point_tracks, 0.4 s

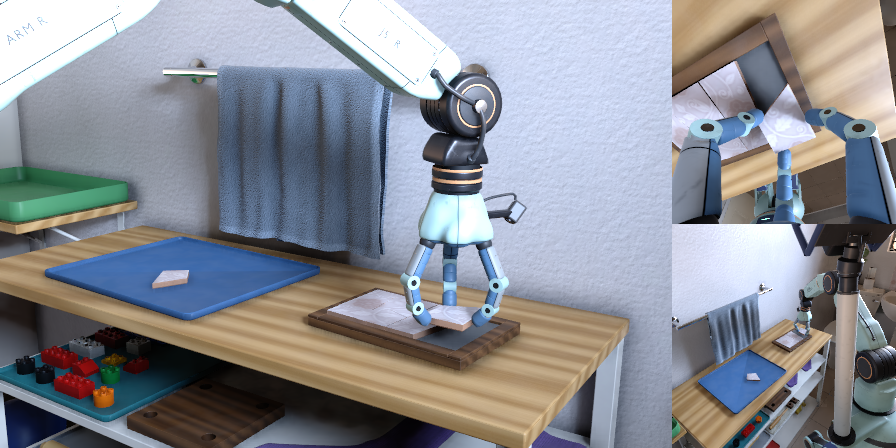R 142 105 943, -1 97 23, -8 23 -97, 56, tips 0 -35 146, 31 18 146, -33 20 146. Base. Camera 369, 1 -97 -22
0: (454.5, 213.2, 0.916)
1: (448.5, 298.3, 0.980)
2: (452.7, 319.2, 0.906)
3: (0.000, -0.035, 0.146)
4: (0.031, 0.018, 0.146)
5: (-0.033, 0.020, 0.146)
base: (0.000, 0.000, 0.000)

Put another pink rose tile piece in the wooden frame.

0: (458.6, 214.3, 0.911)
1: (453.6, 301.8, 0.968)
2: (456.1, 318.7, 0.908)
3: (0.000, -0.029, 0.145)
4: (0.025, 0.014, 0.145)
5: (-0.027, 0.016, 0.145)
